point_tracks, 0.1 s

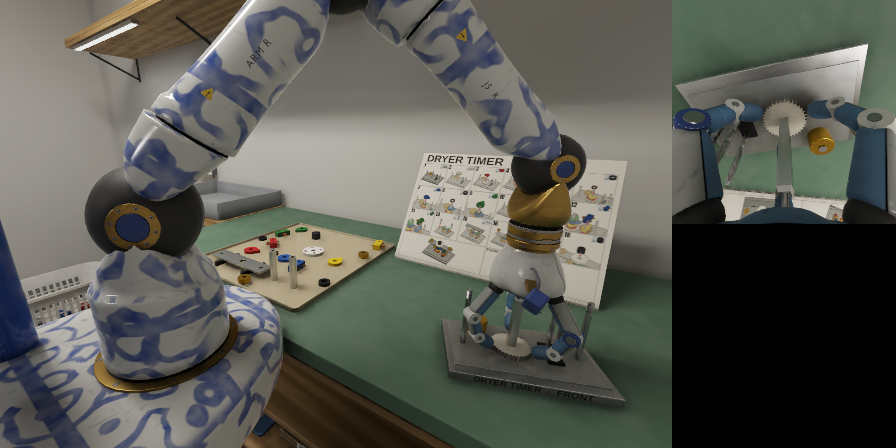R 255 170 443, 1 95 30, -57 -24 78, 56, tips 0 -34 136, 33 18 138, -32 18 137. Base. Camera 320, 0 -96 -29
0: (526.0, 264.4, 0.408)
1: (539.9, 355.6, 0.414)
2: (485.9, 326.9, 0.473)
3: (0.000, -0.034, 0.136)
4: (0.033, 0.018, 0.138)
5: (-0.032, 0.018, 0.137)
base: (0.000, 0.000, 0.000)

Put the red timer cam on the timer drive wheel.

0: (530.4, 235.1, 0.397)
1: (543.9, 328.8, 0.404)
2: (489.4, 303.5, 0.462)
4: (0.031, 0.017, 0.137)
5: (-0.032, 0.018, 0.136)
